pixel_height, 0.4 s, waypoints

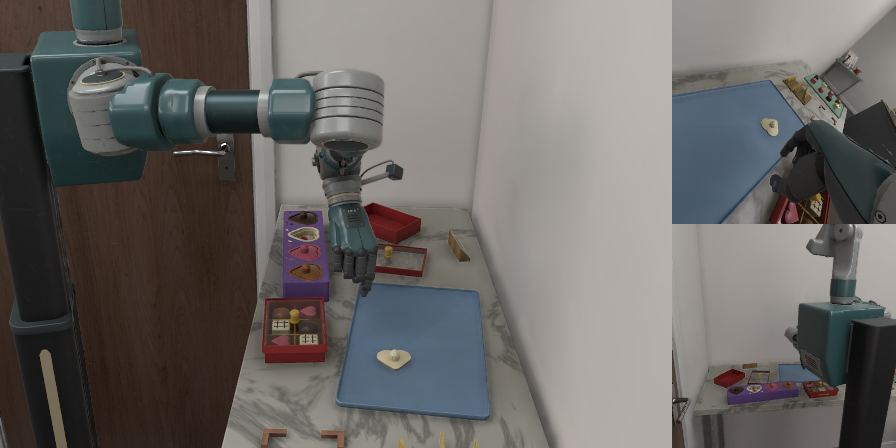R 51 623 1108, 0 100 0, 27 0 -96, 17, tips 15 24 124, 15 69 126, 6 43 74, -10 40 66, -21 39 59. Base. Camera 716, 1 42 91, 100 -1 0

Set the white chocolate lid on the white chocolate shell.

R390318079500500500499t500500500i500499500m500500500r500500500l501500499 B500500500
